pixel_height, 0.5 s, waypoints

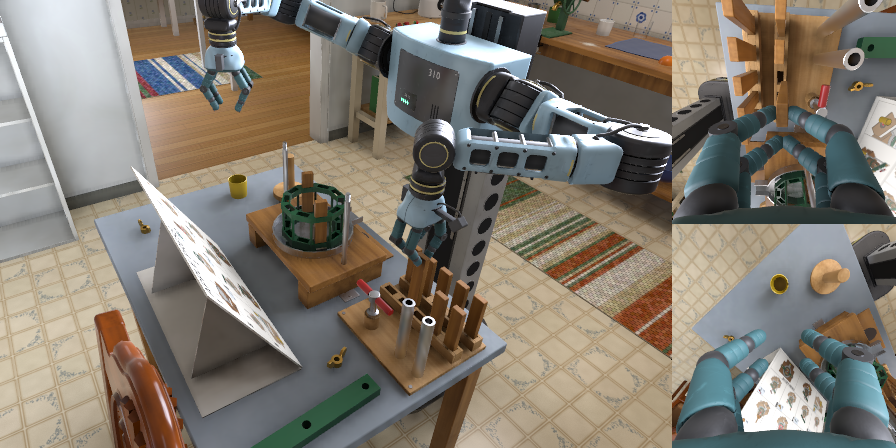R -238 442 1083, 0 100 0, 100 0 -4, 36, tips 19 -26 131, 19 26 131, -19 26 131, -19 -26 131. L 168 562 690, -1 100 0, -81 -1 -59, 6, tips 19 10 130, 19 -13 131, -19 -6 129, -19 5 129. Base. Camera 734, 2 59 81, 100 -4 0

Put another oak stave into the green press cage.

R227101291500500500502i500501500m500500500r500499500 L355191273501470499494t500488494i500517493m500511495r500489495 B500500500
